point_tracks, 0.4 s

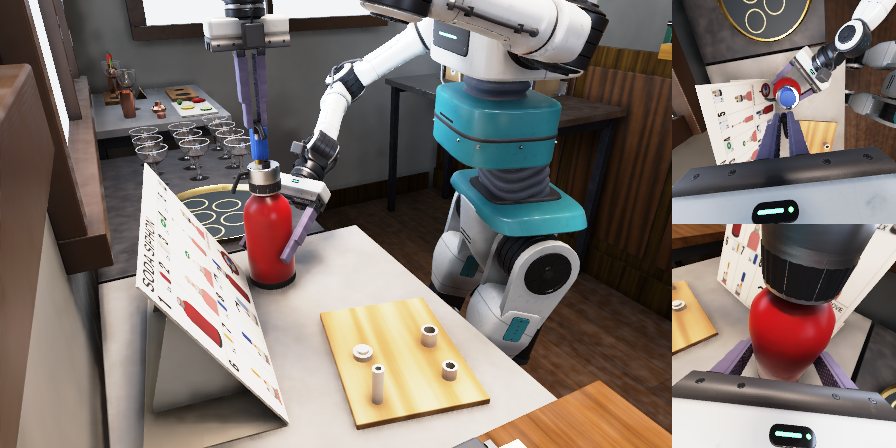R -139 51 979, -42 84 -35, -85 -23 48, 93. L -140 -181 852, 2 90 44, 91 -20 37, 12. Base. Camera 1295, -2 -89 -45
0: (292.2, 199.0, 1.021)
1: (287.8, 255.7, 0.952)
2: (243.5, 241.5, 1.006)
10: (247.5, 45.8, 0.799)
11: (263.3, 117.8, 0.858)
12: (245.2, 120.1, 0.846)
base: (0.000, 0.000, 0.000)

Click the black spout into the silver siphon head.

0: (292.2, 198.5, 1.021)
1: (285.8, 254.5, 0.954)
2: (245.4, 241.7, 1.003)
10: (255.8, 59.7, 0.813)
11: (267.5, 129.9, 0.870)
12: (256.5, 131.4, 0.863)
